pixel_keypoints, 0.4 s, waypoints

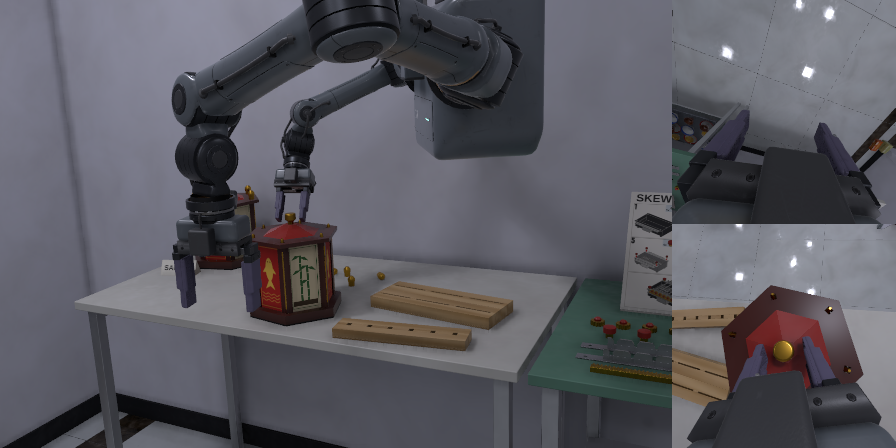R -115 -20 1799, -9 93 -35, -97 0 23, 52. L -168 110 1032, 5 97 23, -95 -2 32, 94. Base. Camera 628, -5 -97 -23

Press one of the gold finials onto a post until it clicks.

R462401500469466502443466505 L377491500 B500500500
